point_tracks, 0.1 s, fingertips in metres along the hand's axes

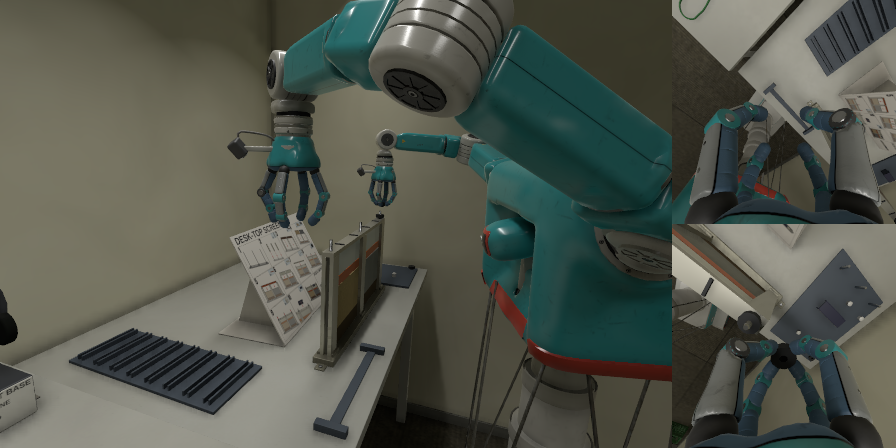R 161 -74 1261, -4 98 19, 42 -16 90, 20, tips 0 -18 122, 17 0 122, 0 16 121, -16 0 122. L -69 -12 585, -3 98 19, -96 -8 27, 50, tips 0 32 123, 32 0 123, 0 -32 123, -32 0 123. Base. Camera 477, 3 -98 -19
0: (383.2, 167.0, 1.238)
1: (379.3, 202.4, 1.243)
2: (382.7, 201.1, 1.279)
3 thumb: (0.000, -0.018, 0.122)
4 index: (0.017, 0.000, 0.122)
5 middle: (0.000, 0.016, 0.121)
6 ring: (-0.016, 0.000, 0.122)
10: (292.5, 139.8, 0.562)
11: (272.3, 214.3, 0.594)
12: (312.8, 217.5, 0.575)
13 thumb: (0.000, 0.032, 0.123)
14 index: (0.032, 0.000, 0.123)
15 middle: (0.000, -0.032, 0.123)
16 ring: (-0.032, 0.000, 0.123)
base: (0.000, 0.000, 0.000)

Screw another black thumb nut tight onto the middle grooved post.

0: (381.9, 166.1, 1.220)
1: (379.1, 201.8, 1.232)
2: (380.2, 200.9, 1.255)
3 thumb: (0.000, -0.001, 0.112)
4 index: (-0.008, 0.000, 0.107)
5 middle: (0.000, -0.009, 0.106)
6 ring: (0.009, 0.000, 0.106)
10: (292.5, 139.8, 0.562)
11: (272.4, 214.3, 0.594)
12: (312.6, 217.5, 0.575)
13 thumb: (0.000, 0.031, 0.123)
